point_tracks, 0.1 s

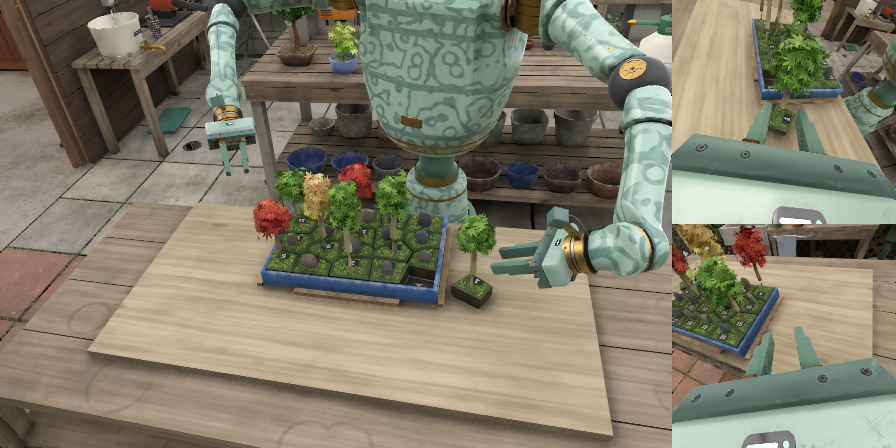R -227 -127 1229, 22 89 -39, -97 16 -17, 30. L 292 64 935, -69 14 71, 53 -57 63, 34. Base. Camera 794, -9 -78 -62
0: (228.6, 124.4, 1.276)
1: (246.7, 165.9, 1.233)
2: (224.9, 168.9, 1.225)
10: (571.1, 252.5, 0.850)
11: (507.2, 250.2, 0.952)
12: (496.9, 269.1, 0.918)
base: (0.000, 0.000, 0.000)

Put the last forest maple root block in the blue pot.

0: (228.7, 124.3, 1.276)
1: (246.8, 165.7, 1.233)
2: (225.0, 168.8, 1.225)
10: (559.5, 259.4, 0.868)
11: (498.2, 256.1, 0.970)
12: (487.6, 274.8, 0.937)
